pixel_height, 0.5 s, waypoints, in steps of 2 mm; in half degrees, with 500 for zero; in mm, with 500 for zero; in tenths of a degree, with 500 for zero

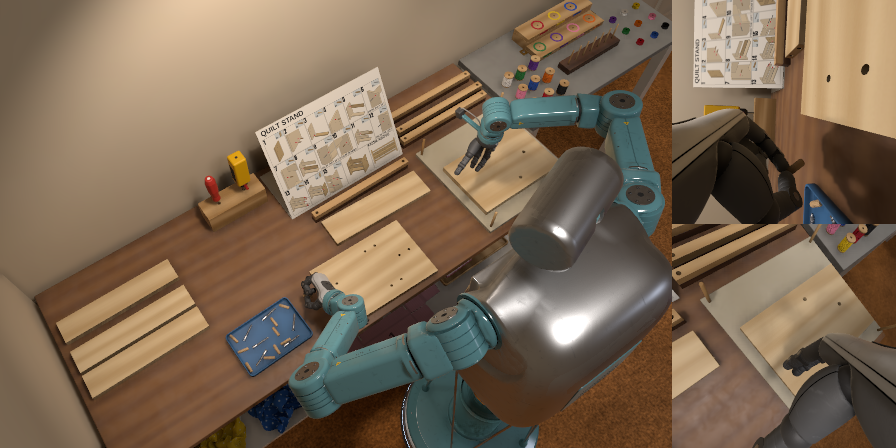R 336 1387 994, -44 81 -38, 57 58 58, 96, tips 15 -12 123, 21 104 125, 4 107 125. L -120 1523 673, -66 75 0, 14 13 -98, 0, tips 18 -37 105, 19 -54 108, 7 -45 63. Base. Camera 2397, -2 86 51, 100 2 0

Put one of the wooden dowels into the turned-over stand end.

R466167505500500500499t500501500i500502499m500500500 L325278443487536548500t501491496i502511492m500500500 B500500500
